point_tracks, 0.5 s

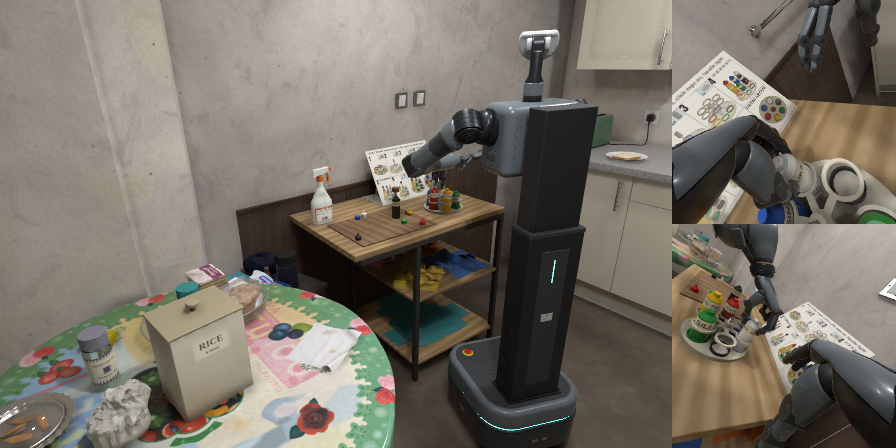R 721 -278 2288, -24 90 37, -97 -24 -3, 96, tips 17 -13 122, 29 106 123, 6 107 125, -18 107 121. L 532 -200 2203, 6 92 38, 4 38 -93, 32, tips 16 -21 124, 26 -70 125, 6 -69 125, -13 -42 57. Base. Camera 762, -5 -93 -37
0: (479.4, 148.7, 2.244)
1: (481.8, 173.2, 2.290)
2: (460.7, 167.8, 2.286)
3: (0.017, -0.013, 0.122)
4: (0.029, 0.106, 0.123)
5: (0.006, 0.107, 0.125)
6: (-0.018, 0.107, 0.121)
10: (440.3, 160.8, 2.157)
11: (440.8, 185.3, 2.179)
12: (438.1, 182.3, 2.227)
13: (0.016, -0.021, 0.124)
14: (0.026, -0.070, 0.125)
15: (0.006, -0.069, 0.125)
16: (-0.013, -0.042, 0.057)
base: (0.000, 0.000, 0.000)

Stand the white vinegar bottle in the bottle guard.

0: (479.5, 148.6, 2.244)
1: (481.7, 173.1, 2.290)
2: (460.8, 167.8, 2.286)
10: (440.1, 161.6, 2.158)
11: (440.5, 185.9, 2.182)
12: (438.1, 183.3, 2.225)
13: (0.016, -0.022, 0.123)
14: (0.026, -0.069, 0.124)
15: (0.006, -0.068, 0.124)
16: (-0.013, -0.042, 0.056)
